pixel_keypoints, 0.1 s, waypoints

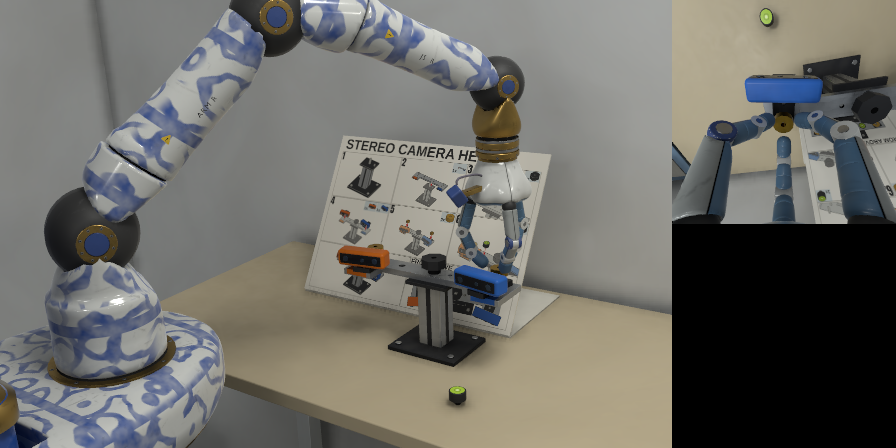R 234 50 1233, 7 95 30, -22 -28 93, 27, tips 0 -21 147, 19 11 147, -18 10 147. Base. Camera 603, -7 -95 -30

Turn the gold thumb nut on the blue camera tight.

R659426499670550508651543490t500508499i492495499m507496499 B500500500
